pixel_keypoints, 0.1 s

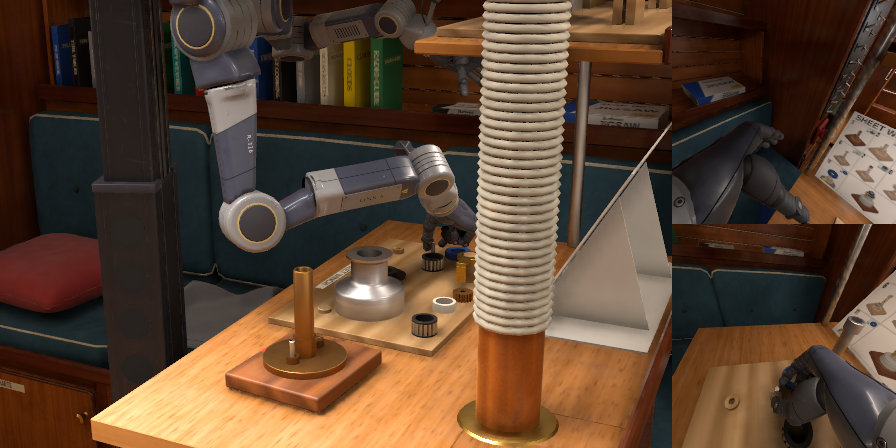R 184 35 1712, -26 72 64, 83 -17 53, 9, tips 15 30 124, 15 64 126, 6 44 74, -10 40 66, -21 39 59. L 298 -267 1838, 37 85 -38, -86 16 -48, 96, tips 15 12 123, 21 -106 124, 4 -106 125, -13 -107 122, -28 -104 102. Base. Camera 1440, -1 -96 -29

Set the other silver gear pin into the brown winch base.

R619459503589533502604528504t500500500i500500500m500500500r500500500l500500500 L624227500626301500672293500
